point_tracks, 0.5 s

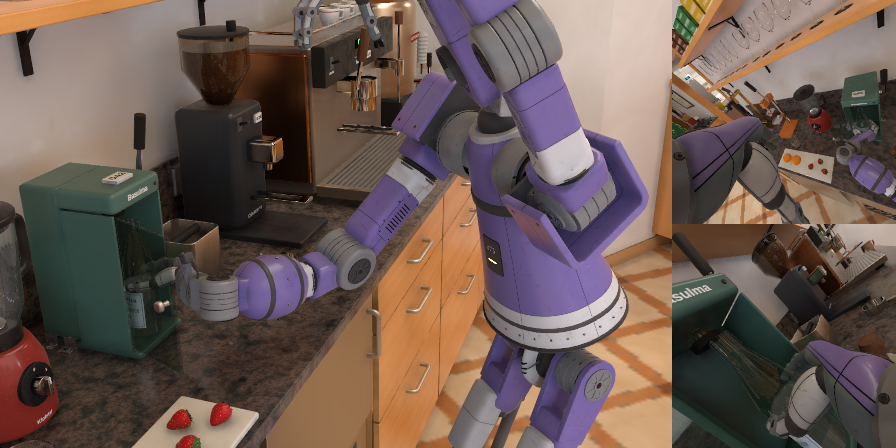R -373 103 1509, -96 15 26, 18 -38 91, 54, tips 15 13 124, 20 82 125, 3 82 125, -13 83 122. L 3 -274 1153, 3 93 38, 91 -17 37, 96, tips 15 12 123, 21 -106 124, 4 -106 125, -13 -107 122. Camera 793, -3 -93 -38
0: (196.8, 268.5, 1.478)
1: (131.3, 285.7, 1.475)
2: (147.2, 268.6, 1.543)
3: (0.015, 0.013, 0.124)
4: (0.020, 0.082, 0.125)
5: (0.003, 0.082, 0.125)
6: (-0.013, 0.083, 0.122)
10: (335.2, -52.6, 1.108)
11: (373.0, 31.1, 1.174)
12: (300.2, 38.1, 1.132)
13: (0.015, 0.012, 0.123)
14: (0.021, -0.106, 0.124)
15: (0.004, -0.106, 0.125)
16: (-0.013, -0.107, 0.122)

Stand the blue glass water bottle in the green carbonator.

0: (180.4, 267.8, 1.492)
1: (117.1, 283.0, 1.496)
2: (130.2, 269.6, 1.550)
3: (0.017, 0.044, 0.117)
4: (0.020, 0.065, 0.123)
5: (0.004, 0.072, 0.123)
6: (-0.012, 0.079, 0.121)
10: (335.6, -52.6, 1.108)
11: (373.4, 31.1, 1.174)
12: (300.6, 38.1, 1.132)
